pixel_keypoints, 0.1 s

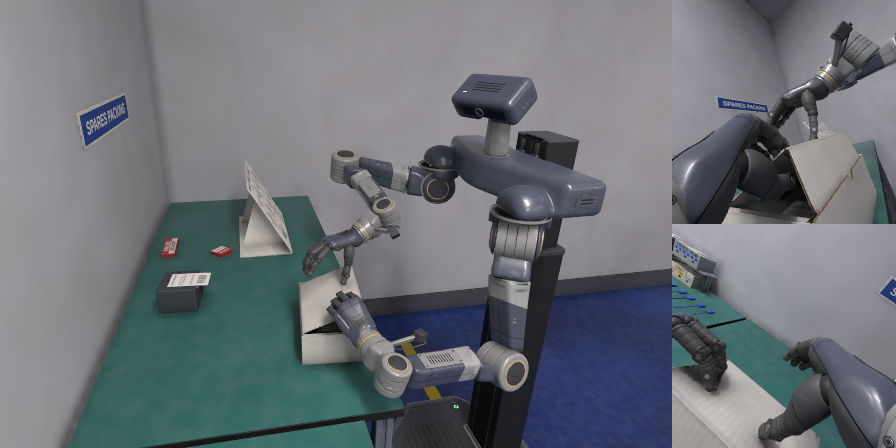R -23 134 1156, -36 93 6, -83 -29 -48, 90, tips 15 -6 124, 21 99 125, 4 99 126, -12 100 121, -28 100 105. L 29 207 1099, -26 5 96, 41 91 6, 19, tips 15 -27 125, 22 -62 125, 5 -61 123, -12 -57 120, -28 -63 109. Base. Camera 1552, 1 -93 -38

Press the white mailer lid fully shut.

R507512500506583499473569502t500500500i501500500m500500500r500500500l500500500 L530645473518649476509618475t500507499i499490500m500488502r500487500l499491500 B500500500
